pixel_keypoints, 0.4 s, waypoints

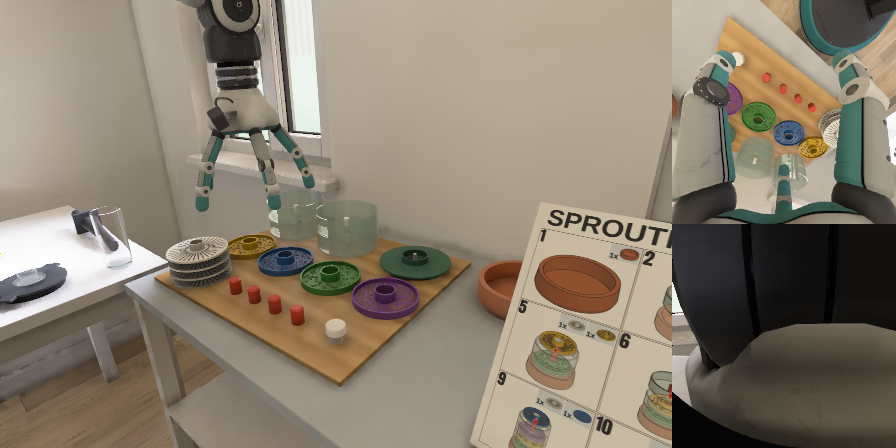R -132 -59 644, 6 93 36, -51 -29 81, 158, tips 0 -90 147, 85 -28 147, 53 73 147, -53 73 147, -85 -28 147. Base. Camera 434, -6 -93 -36

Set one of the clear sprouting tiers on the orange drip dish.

R405327500 B504497513
